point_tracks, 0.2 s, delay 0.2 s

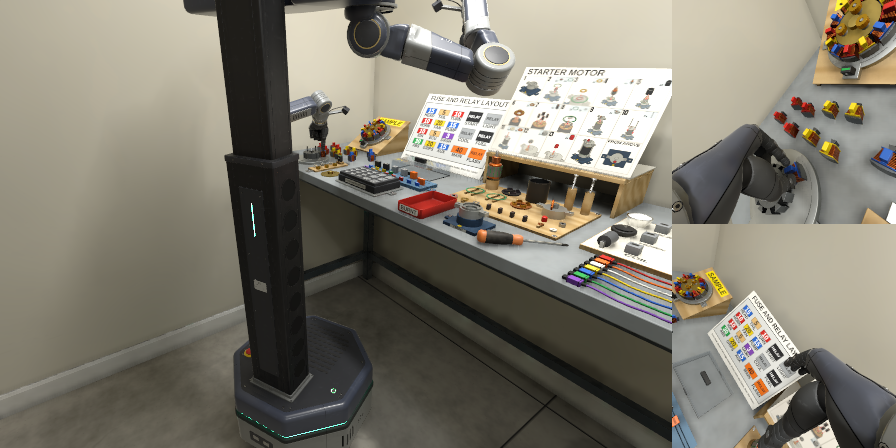R 415 -497 1189, 1 92 40, 50 -35 79, 96, tips 15 -12 123, 21 106 124, 4 106 125, -13 107 122, -28 104 102. L -58 -334 1621, 0 89 46, 13 46 -88, 5, tips 15 -33 125, 16 -61 126, 7 -45 63, -10 -43 56, -22 -42 51. Base. Camera 1267, -1 -91 -40
0: (470.5, 24.3, 1.141)
1: (461.1, 67.3, 1.144)
2: (469.2, 66.5, 1.235)
3: (0.015, -0.012, 0.123)
4: (0.021, 0.106, 0.124)
5: (0.004, 0.106, 0.125)
6: (-0.013, 0.107, 0.122)
7: (-0.028, 0.104, 0.102)
10: (321.1, 117.8, 1.565)
11: (322.0, 146.8, 1.610)
12: (321.4, 145.2, 1.631)
13: (0.015, -0.033, 0.125)
14: (0.016, -0.061, 0.126)
15: (0.007, -0.045, 0.063)
16: (-0.010, -0.043, 0.056)
17: (-0.022, -0.042, 0.051)
base: (0.000, 0.000, 0.000)

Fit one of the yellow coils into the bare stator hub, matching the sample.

0: (470.4, 24.2, 1.141)
1: (461.0, 67.2, 1.143)
2: (469.1, 66.4, 1.235)
10: (321.1, 117.0, 1.563)
11: (321.9, 146.0, 1.608)
12: (321.3, 144.3, 1.630)
13: (0.015, -0.031, 0.125)
14: (0.015, -0.063, 0.126)
15: (0.007, -0.044, 0.068)
16: (-0.010, -0.041, 0.064)
17: (-0.022, -0.040, 0.056)
